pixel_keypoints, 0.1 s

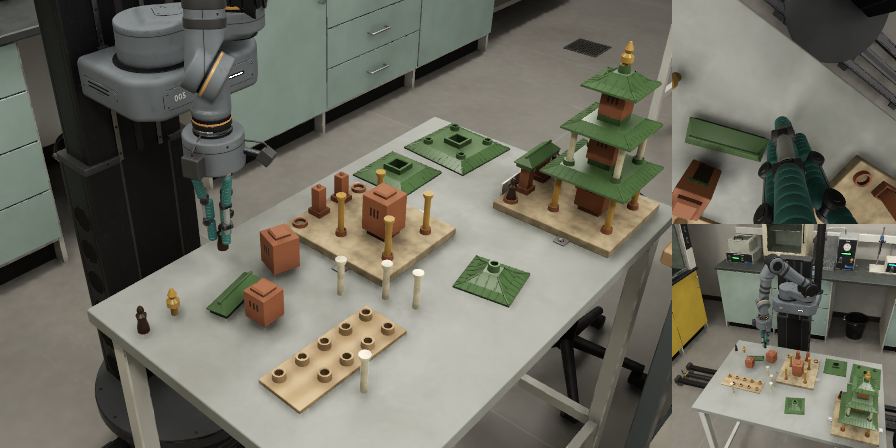R -199 15 1353, -1 83 55, -57 -46 68, 16. Camera 856, 0 -82 -57

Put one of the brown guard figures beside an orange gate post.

R408387514418483515408471511
